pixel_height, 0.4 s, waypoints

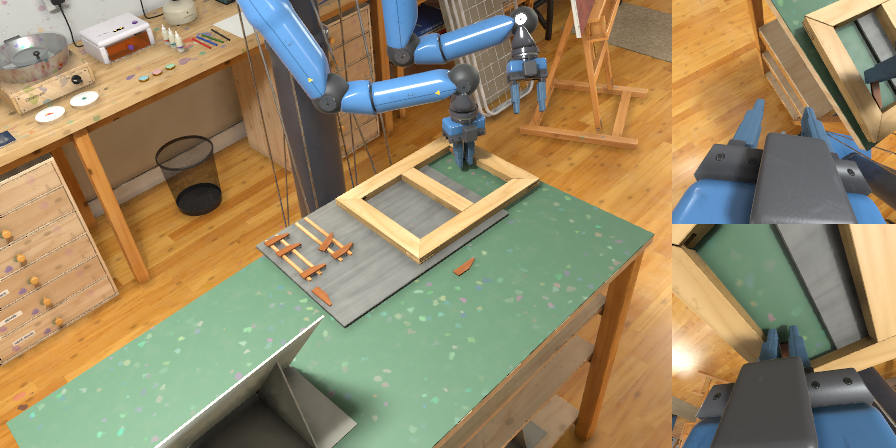R 217 992 1357, 2 100 -4, -96 1 -28, 17. L 404 933 1476, 0 79 -61, -100 0 0, 55. Base. Camera 1028, -7 65 75, 99 11 0

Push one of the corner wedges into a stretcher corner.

R462160029500500500492 L528107095 B500500500
